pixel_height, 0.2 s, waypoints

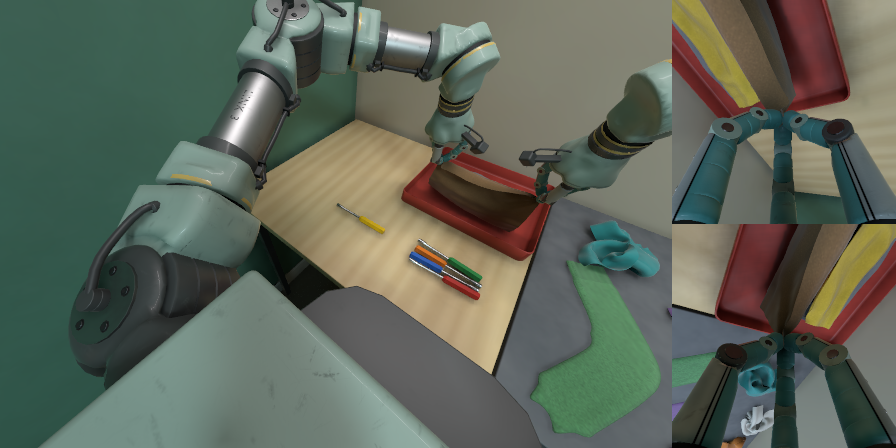R 442 326 348, 19 94 28, 63 -34 70, 0, tips 0 -8 148, 6 4 148, -5 5 148. L 267 335 494, 24 94 25, -57 34 -75, 0, tips 0 6 146, 8 -5 145, -4 -4 146. Base. Camera 482, 0 77 64, 100 0 0

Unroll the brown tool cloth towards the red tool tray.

R542197149498500501510t500517491i481489488m518487487 L438160140498500502502t500487493i486509490m516510488 B500500500
